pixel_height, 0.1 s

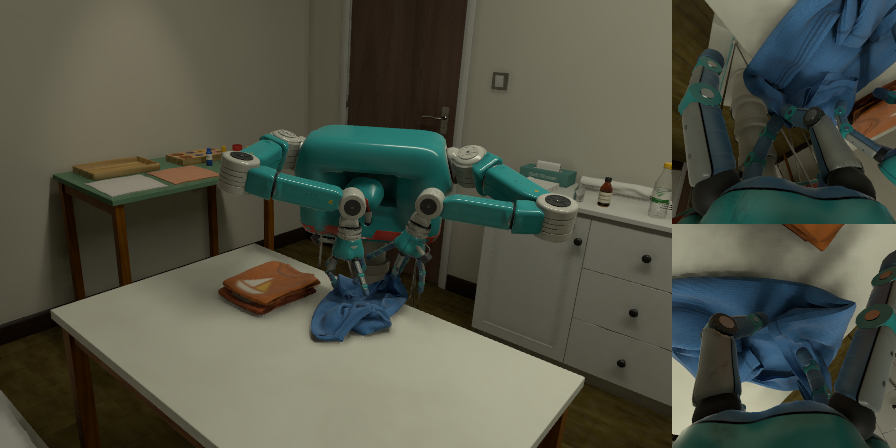R 44 601 1266, -4 100 0, 86 3 51, 46, tips 0 -30 123, 96 0 109, 0 29 123, -96 0 109. L 174 582 1283, -33 94 7, -45 -9 -89, 0, tips 0 4 123, 76 0 121, 0 -8 121, -85 0 118. Base. Camera 655, 1 33 94, 100 -3 0

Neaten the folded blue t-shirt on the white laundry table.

R345278064500500500500t500500500i500500500m500500500r500500500 L394273073t500477483i500500500m500527479r499500500
